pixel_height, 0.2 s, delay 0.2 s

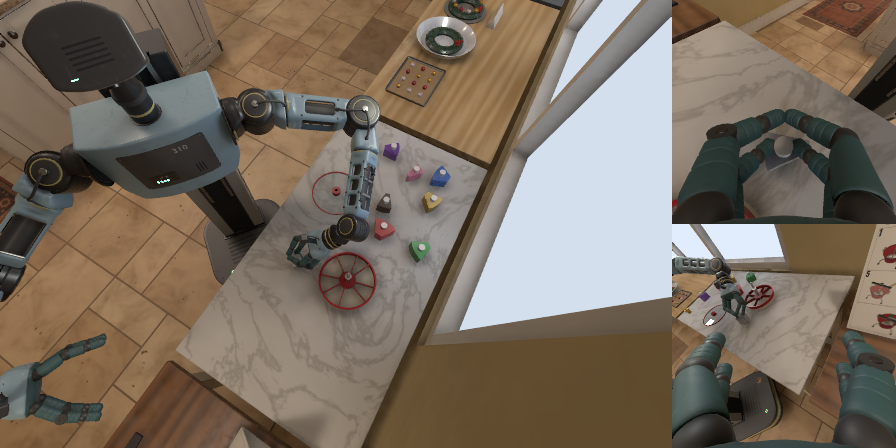R -453 648 -45, 83 53 19, 2 30 -95, 112, tips 19 -66 131, 19 66 131, -19 66 131, -19 -66 131. L -115 867 261, -76 62 -16, -20 0 98, 0, tips 19 7 128, 19 -6 127, -19 -16 131, -19 16 131. Base. Camera 946, 1 92 39, 100 -1 0

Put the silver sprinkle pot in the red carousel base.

R094375298500500500500 L296250166500480500512t500507503i500492504m500502500r500498500
